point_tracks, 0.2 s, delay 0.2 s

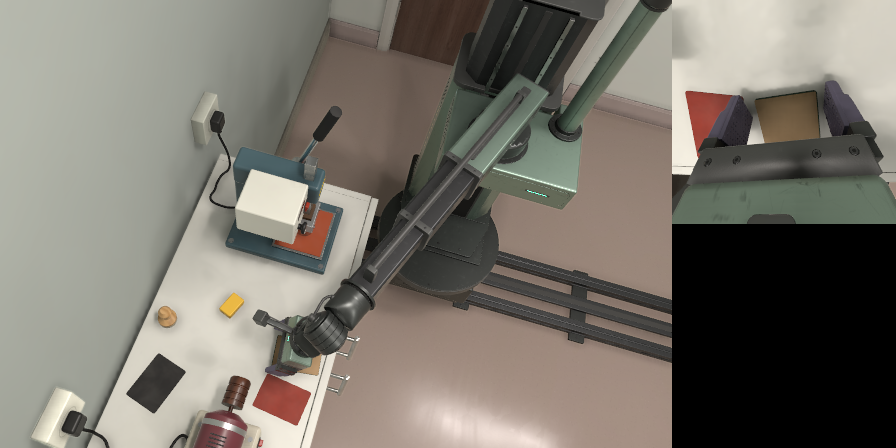R -120 268 1267, -55 34 77, 15 -86 48, 84. Base. Camera 1269, 10 -47 -87
0: (307.8, 338.0, 1.175)
1: (274.1, 372.5, 1.242)
2: (283.4, 325.4, 1.292)
base: (0.000, 0.000, 0.000)

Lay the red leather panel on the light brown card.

0: (311.0, 338.2, 1.174)
1: (274.4, 371.9, 1.238)
2: (283.7, 324.8, 1.288)
